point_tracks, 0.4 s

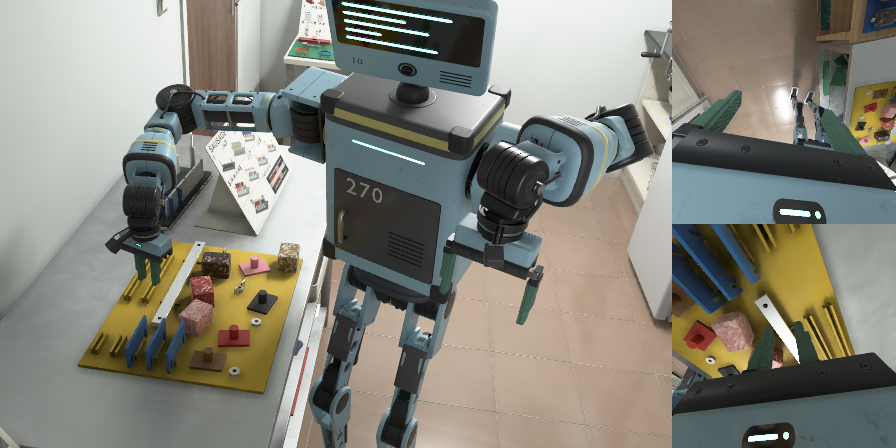R -436 124 1612, -8 83 55, -90 -29 31, 28. L 217 111 1020, -7 84 54, -85 -33 40, 110. Base. Camera 1130, 7 -84 -54
0: (144.2, 233.7, 1.546)
1: (156.4, 279.4, 1.605)
2: (139.6, 272.9, 1.620)
10: (498.5, 230.2, 0.956)
11: (442.1, 282.2, 1.046)
12: (524.9, 315.1, 0.994)
base: (0.000, 0.000, 0.000)

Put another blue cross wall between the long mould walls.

0: (133.1, 264.3, 1.477)
1: (147.4, 309.5, 1.539)
2: (127.2, 305.6, 1.545)
10: (498.7, 230.1, 0.956)
11: (442.2, 282.0, 1.046)
12: (525.1, 315.0, 0.994)
